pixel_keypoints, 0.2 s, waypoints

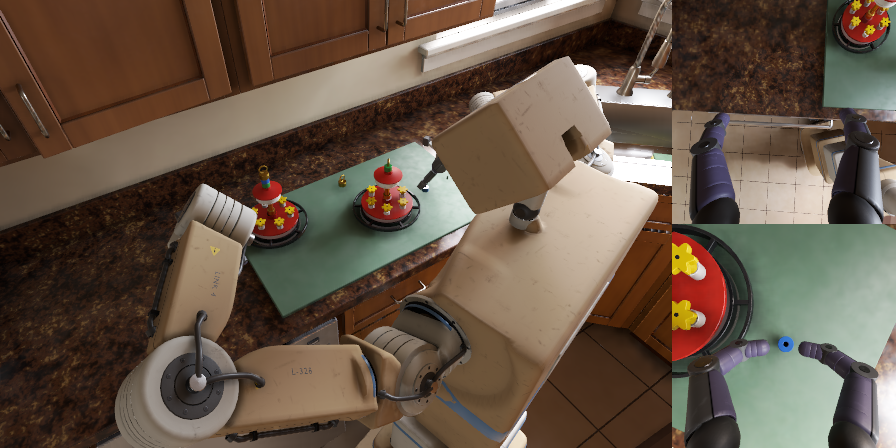R 273 -131 1348, -33 45 83, 59 -58 55, 30, tips 0 -24 130, 0 23 131. L -236 100 798, -24 36 90, 81 -44 39, 126, tips 0 75 146, 0 -74 147. Base. Camera 917, -4 -71 -70

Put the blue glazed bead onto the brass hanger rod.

R608406511583446508591431512t500500500i500500499 L368552500406553500331611500 B500500500
